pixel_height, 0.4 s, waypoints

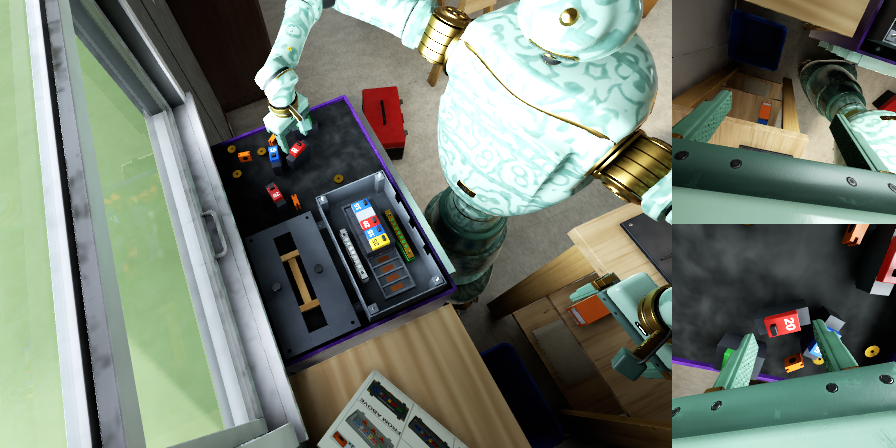R -173 796 598, 0 100 -1, -62 -1 -78, 62. L 364 604 76, 1 100 1, -44 0 90, 110. Base. Camera 907, -7 91 40, 100 8 0

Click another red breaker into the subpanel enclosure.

R292137109501499501500 L607330303 B500500500
